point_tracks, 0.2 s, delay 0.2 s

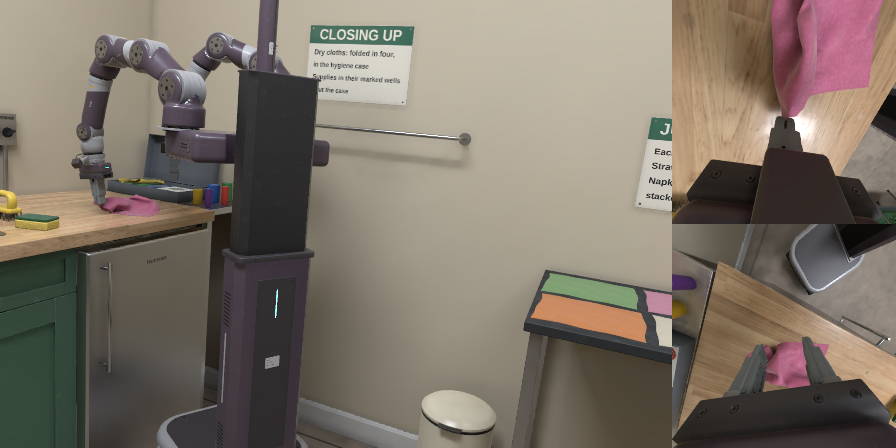R -565 -168 1902, -9 98 18, 22 20 -96, 51. L -775 -77 1784, 5 98 21, 93 3 -37, 2. Base. Camera 1270, 9 -98 -18
0: (174.4, 140.5, 1.880)
1: (173.9, 173.9, 1.935)
2: (172.6, 176.2, 1.868)
10: (93.7, 162.9, 1.759)
11: (101.5, 199.5, 1.780)
12: (96.2, 199.4, 1.789)
base: (0.000, 0.000, 0.000)

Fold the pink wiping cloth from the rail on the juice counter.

0: (160.7, 148.8, 1.844)
1: (162.1, 182.8, 1.898)
2: (157.4, 185.1, 1.832)
10: (88.7, 163.4, 1.756)
11: (100.7, 199.1, 1.780)
12: (96.1, 199.6, 1.788)
